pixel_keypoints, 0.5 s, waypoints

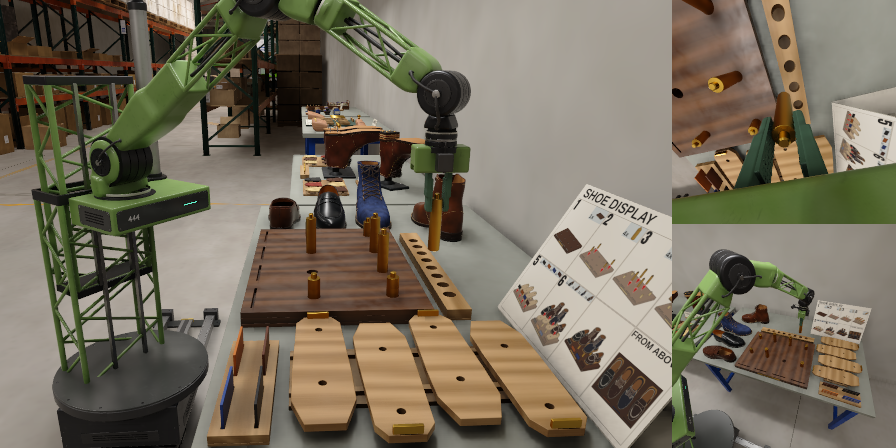R 211 -26 1054, -1 96 29, 100 -1 7, 24. Base. Camera 467, 1 -96 -29

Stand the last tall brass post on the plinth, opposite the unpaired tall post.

R548371505538456505554456504 B500500500
